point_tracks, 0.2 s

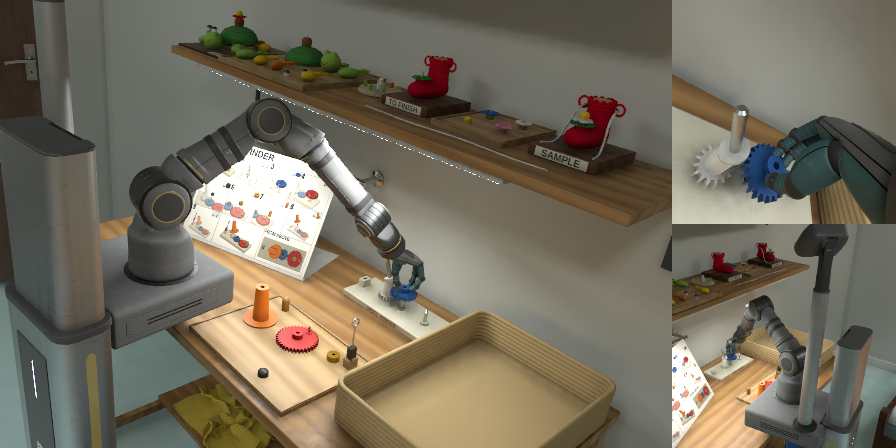R 164 149 1496, -8 91 42, 96 -5 29, 16, tips 12 25 104, 21 54 106, 5 53 105. Base. Camera 811, 10 -91 -41
0: (410.3, 240.5, 1.446)
1: (396.9, 286.1, 1.491)
2: (410.9, 284.9, 1.501)
3: (0.012, 0.025, 0.104)
4: (0.021, 0.054, 0.106)
5: (0.005, 0.053, 0.105)
base: (0.000, 0.000, 0.000)

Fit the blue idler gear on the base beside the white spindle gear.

0: (409.9, 242.9, 1.448)
1: (399.6, 288.2, 1.496)
2: (407.6, 287.5, 1.501)
3: (0.013, 0.034, 0.102)
4: (0.020, 0.048, 0.104)
5: (0.005, 0.050, 0.104)
